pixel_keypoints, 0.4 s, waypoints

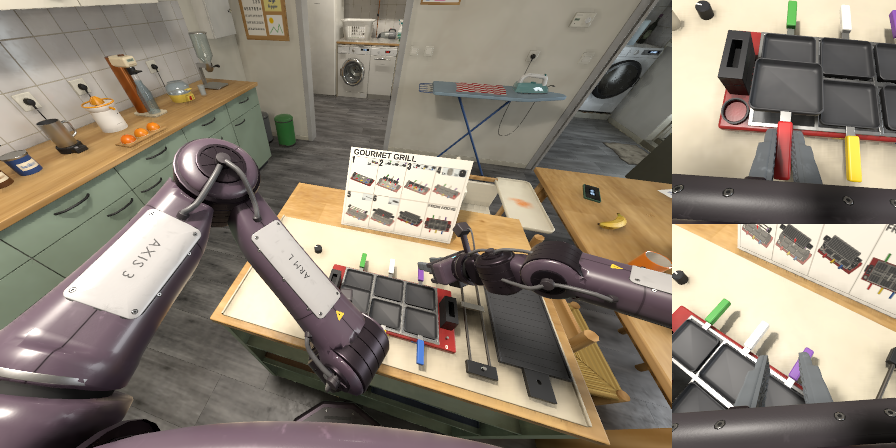R 254 109 616, -24 10 97, 93 -27 26, 30. L 30 243 556, 15 14 98, 96 20 -18, 15. Base. Head 3 46. Camera 665, 0 -69 -72

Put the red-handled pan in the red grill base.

R624562502582562501597553501 L504676537514651531506648526 B500500500 E501500
